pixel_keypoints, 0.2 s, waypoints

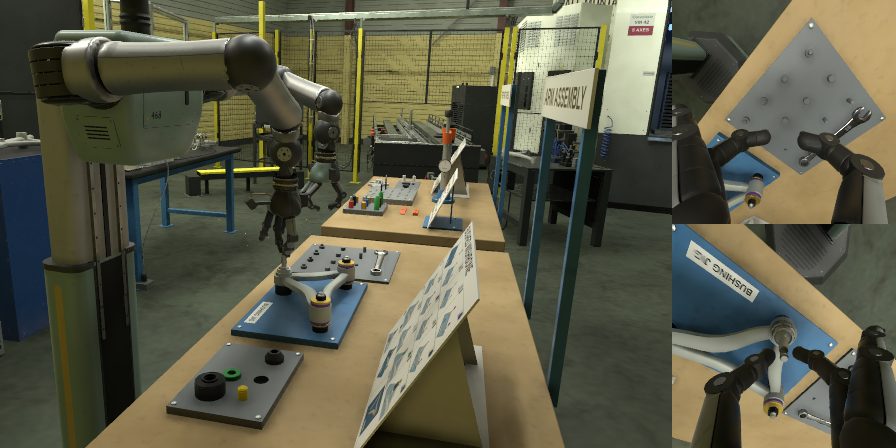R -126 58 1305, -5 96 27, -47 -26 84, 19, tips 0 -19 145, 23 92 138, 0 18 147, -23 93 137. L -36 -40 1601, -4 97 25, 89 -8 45, 27, tips 0 23 129, 23 -101 131, 0 -21 130, -23 -102 129. Base. Camera 499, 3 -97 -24

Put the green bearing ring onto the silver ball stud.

R449448496452526493444518498t500499500i500507494m500500500r500506496 L489419499493478498481479501t500499500i500497498m500500500r500501501 B501499500
